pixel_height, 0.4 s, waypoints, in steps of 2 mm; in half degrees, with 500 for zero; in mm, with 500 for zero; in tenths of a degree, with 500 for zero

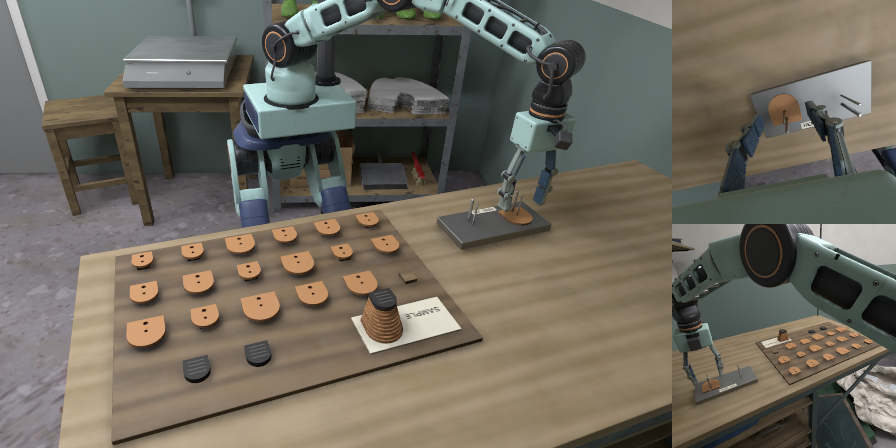R 404 517 876, 0 100 0, -94 0 -33, 75. Base. Camera 1407, 1 56 83, 100 -2 0

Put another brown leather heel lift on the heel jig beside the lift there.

R503187466499500500500
